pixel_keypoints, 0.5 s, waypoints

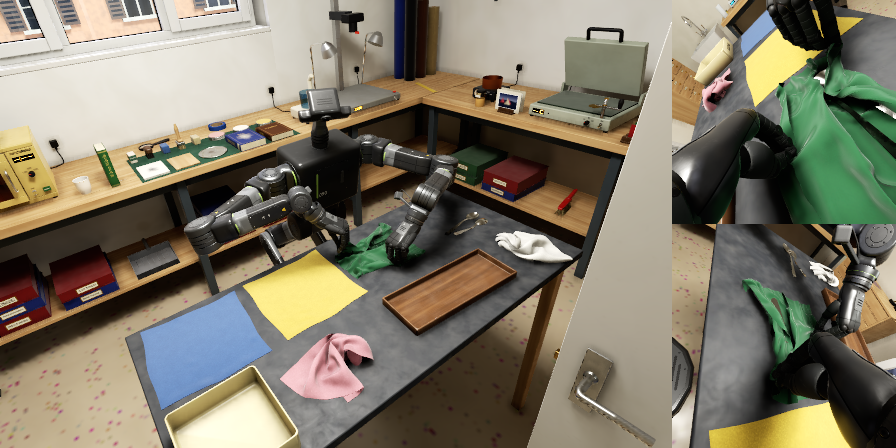R 8 71 1330, 8 84 54, 100 -9 0, 0, tips 13 50 123, 23 54 127, 4 48 126, -13 47 122, -28 49 109. L 196 115 1290, 7 84 54, 80 -37 47, 0, tips 16 -49 122, 25 -52 125, 7 -49 124, -10 -43 56, -22 -42 51. Base. Camera 823, -8 -84 -54

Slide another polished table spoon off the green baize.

R495483503495529503501529503t507532482i495474488m501489495r500500500l500500500 L561508503563552503558556503t504473485i495514493m498513492r500501501l500500500 B500500500
